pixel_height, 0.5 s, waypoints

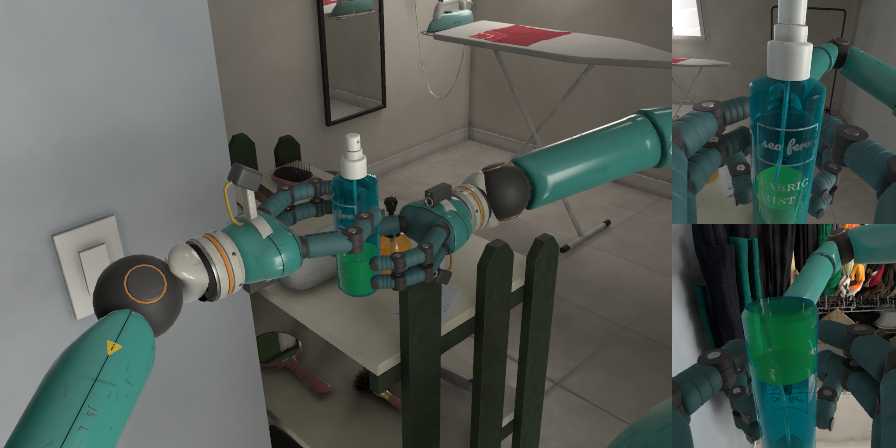R 8 372 630, -77 1 -64, 64 0 -77, 44, tips 0 -32 146, 12 29 147, -12 29 147. L -5 303 622, 76 0 65, 65 1 -76, 42, tips 0 31 145, 12 -28 147, -12 -28 147. Camera 572, -3 46 89, 100 6 0

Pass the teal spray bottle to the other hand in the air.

R363259201500500500483t500515496i500488496m500489497 L349206269500500500505t500503500i500497500m500497500
